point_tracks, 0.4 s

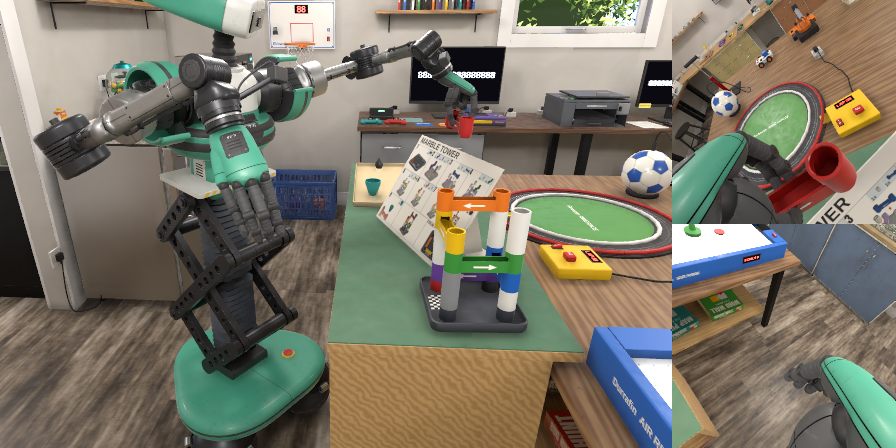R -111 -23 743, 16 75 64, 36 57 -74, 96, tips 15 -12 123, 21 106 124, 4 106 125, -13 107 122, -28 104 102. L 341 -284 1295, 0 92 39, -100 4 -9, 21, tips 15 -28 124, 24 -64 125, 6 -64 125, -10 -43 56, -22 -42 51. Base. Camera 1338, 0 -92 -38
0: (243.9, 143.8, 0.666)
1: (256.6, 189.9, 0.786)
2: (274.7, 229.8, 0.700)
3: (0.015, -0.012, 0.123)
4: (0.021, 0.106, 0.124)
5: (0.004, 0.106, 0.125)
6: (-0.013, 0.107, 0.122)
7: (-0.028, 0.104, 0.102)
10: (463.2, 75.0, 1.248)
11: (451.3, 120.5, 1.293)
12: (465.6, 120.2, 1.297)
13: (0.015, -0.028, 0.124)
14: (0.024, -0.064, 0.125)
15: (0.006, -0.064, 0.125)
16: (-0.010, -0.043, 0.056)
17: (-0.022, -0.042, 0.051)
base: (0.000, 0.000, 0.000)

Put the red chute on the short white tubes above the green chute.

0: (243.7, 143.8, 0.666)
1: (256.5, 189.9, 0.786)
2: (274.6, 229.8, 0.700)
10: (481.3, 79.1, 1.136)
11: (470.6, 128.6, 1.182)
12: (480.8, 128.6, 1.182)
13: (0.018, -0.053, 0.115)
14: (0.022, -0.051, 0.121)
15: (0.006, -0.052, 0.120)
16: (-0.011, -0.043, 0.056)
